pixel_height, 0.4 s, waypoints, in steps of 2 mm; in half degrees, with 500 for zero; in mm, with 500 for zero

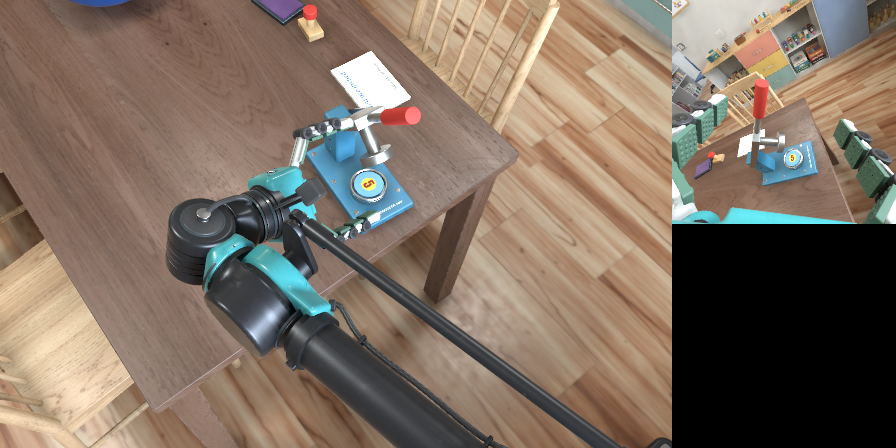R 35 759 489, 73 34 60, 29 64 -71, 116. Camera 1881, 0 88 47, 100 0 0

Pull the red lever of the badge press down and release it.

done
